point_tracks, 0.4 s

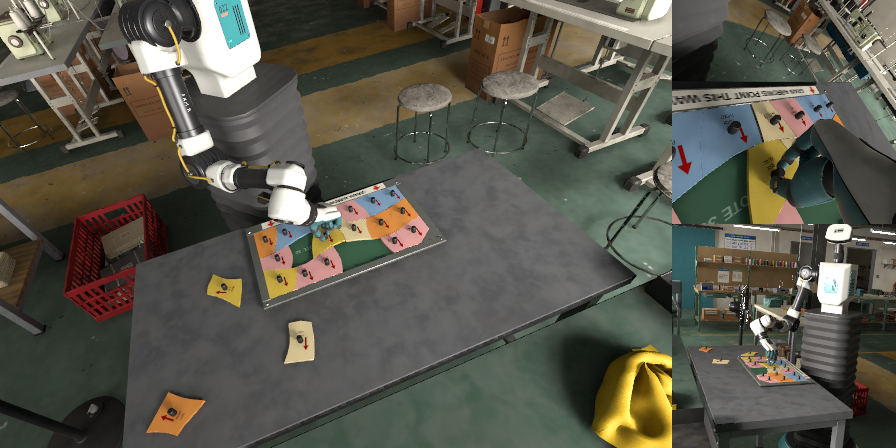R -31 28 955, 16 71 69, 57 -64 52, 1, tips 16 35 125, 16 59 126, 6 44 66, -10 42 58, -22 41 53. Base. Camera 737, -13 -68 -72
0: (315.4, 200.6, 0.872)
1: (321.7, 235.7, 0.949)
2: (326.2, 230.7, 0.960)
3: (0.016, 0.035, 0.125)
4: (0.016, 0.059, 0.126)
5: (0.006, 0.044, 0.066)
6: (-0.010, 0.042, 0.058)
7: (-0.022, 0.041, 0.053)
base: (0.000, 0.000, 0.000)

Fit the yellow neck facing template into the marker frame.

0: (316.3, 202.6, 0.869)
1: (321.9, 236.2, 0.951)
2: (326.1, 231.3, 0.961)
3: (0.016, 0.036, 0.125)
4: (0.016, 0.058, 0.125)
6: (-0.010, 0.043, 0.058)
7: (-0.021, 0.041, 0.053)
